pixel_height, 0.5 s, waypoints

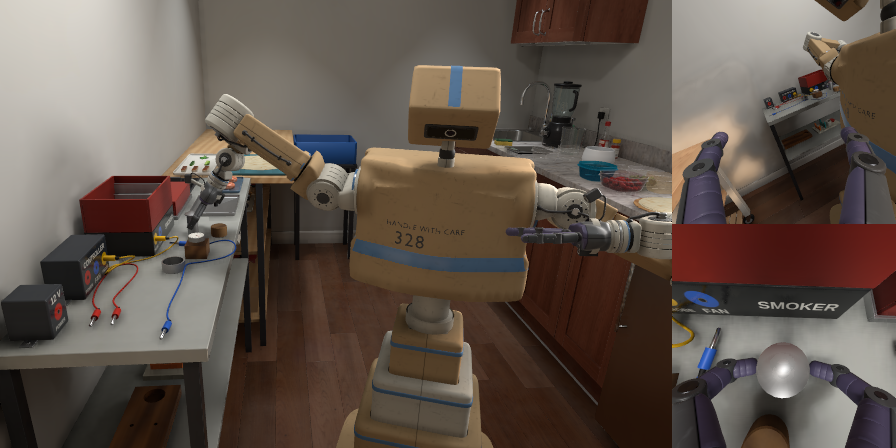R -421 497 1345, -53 85 -6, -10 0 99, 51, tips 0 -34 131, 0 33 131. L 355 310 833, -98 7 17, 18 27 95, 126, tips 0 75 146, 0 -74 147. Base. Camera 525, 1 34 94, 100 -3 0

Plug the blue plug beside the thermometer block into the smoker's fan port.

R201203093500500500499t500501500i500500500 L520234215 B500500500
